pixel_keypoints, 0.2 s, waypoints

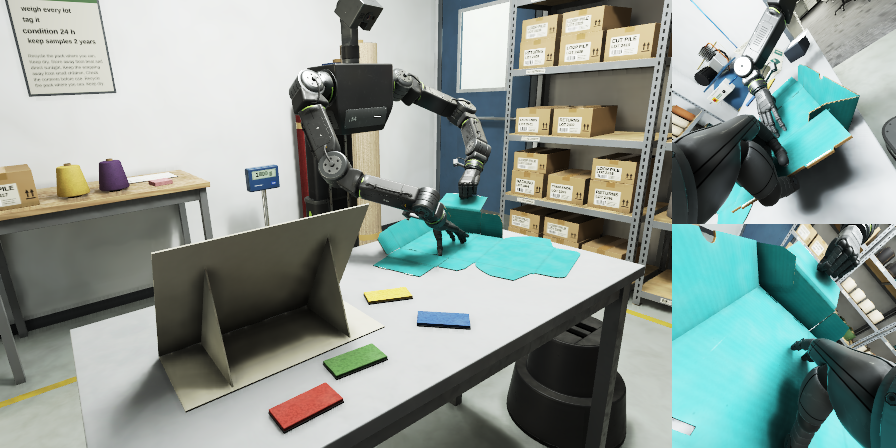R 336 77 1344, 11 95 30, 73 -28 62, 81, tips -16 -20 91, 20 108 93, -9 112 98, -18 113 90, -33 105 70. L 447 -76 1503, 0 98 21, 53 -18 83, 0, tips 15 -26 91, 19 -31 80, 6 -38 53, -9 -36 47, -18 -35 42. Base. Camera 1281, -5 -96 -29

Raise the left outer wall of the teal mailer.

R605485504595547503614533503t502501502m498492504r504498502l500500500 L628417501627467503625468503t501482488i500504502m500500500r500500500l501501500 B500500500
